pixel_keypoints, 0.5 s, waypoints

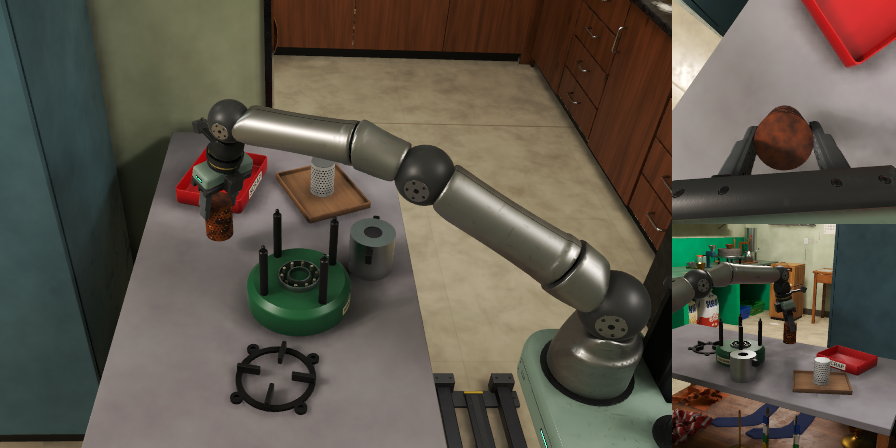R -237 -37 1382, -22 66 72, 70 -41 58, 54. Base. Camera 1753, 5 -79 -61

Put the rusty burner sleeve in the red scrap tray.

R388407501370480503394463498 B499397499
